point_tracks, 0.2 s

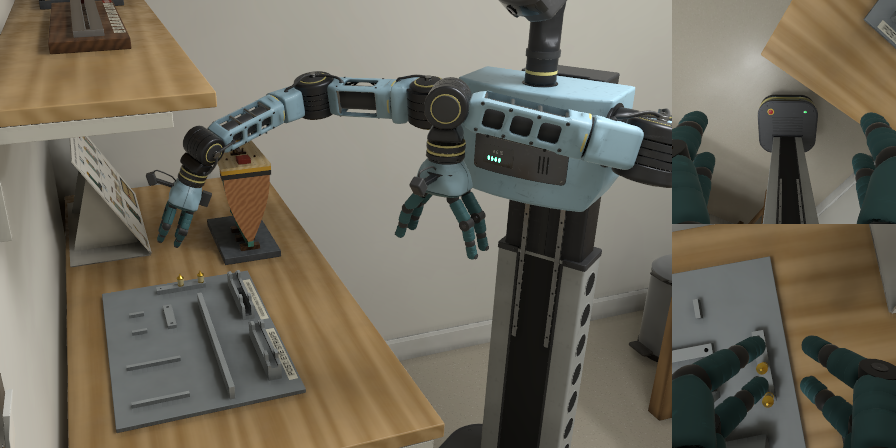R -366 24 1627, -40 86 33, -15 -42 90, 27, tips 19 -22 131, 19 21 131, -19 21 131, -19 -21 131. L 170 20 1193, 1 91 41, -79 -24 56, 112, tips 19 66 131, 19 -66 131, -19 -66 131, -19 66 131. Base. Camera 822, -1 -91 -41
0: (187.3, 186.3, 1.587)
1: (168.8, 238.3, 1.606)
2: (169.9, 229.2, 1.648)
3: (0.019, -0.022, 0.131)
4: (0.019, 0.021, 0.131)
5: (-0.019, 0.021, 0.131)
6: (-0.019, -0.021, 0.131)
10: (443.9, 165.5, 1.143)
11: (405.7, 225.3, 1.230)
12: (476.7, 246.0, 1.156)
13: (0.019, 0.066, 0.131)
14: (0.019, -0.066, 0.131)
15: (-0.019, -0.066, 0.131)
16: (-0.019, 0.066, 0.131)
base: (0.000, 0.000, 0.000)

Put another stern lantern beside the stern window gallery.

0: (189.2, 206.9, 1.586)
1: (171.6, 260.0, 1.597)
2: (169.5, 250.7, 1.638)
4: (0.019, 0.022, 0.131)
5: (-0.019, 0.022, 0.131)
10: (443.8, 165.4, 1.143)
11: (405.6, 225.3, 1.229)
12: (476.6, 245.9, 1.156)
